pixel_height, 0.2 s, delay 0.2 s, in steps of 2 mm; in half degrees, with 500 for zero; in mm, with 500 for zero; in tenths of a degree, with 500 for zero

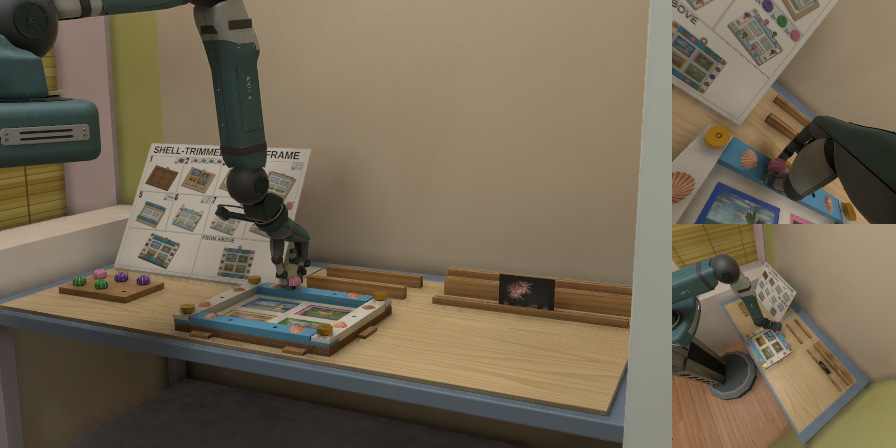R -89 401 1493, 4 100 0, 65 -3 76, 11, tips 19 28 124, 15 64 125, 7 45 63. Base. Camera 1259, 0 19 98, 100 1 0

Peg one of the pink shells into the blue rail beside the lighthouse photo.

R292278429499500501489t499525492i504477492m500500500
